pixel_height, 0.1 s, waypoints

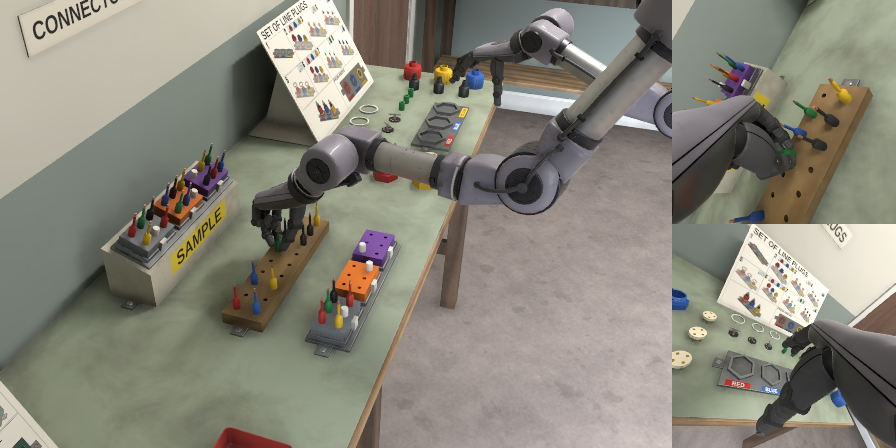R 321 644 1503, -19 97 13, -74 -23 63, 96, tips 15 -12 123, 26 105 124, 5 106 125, -16 106 122, -40 102 103. L -104 743 1043, -15 98 -15, 70 0 -72, 7, tips 15 -34 124, 21 -56 126, 5 -57 126, -11 -40 66, -27 -38 59. Base. Camera 786, 0 56 83, 100 0 0

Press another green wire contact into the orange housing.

R475088141499500500500 L278240043500500500493t503476490i499514494m500511495r500500497l500500498 B500501500
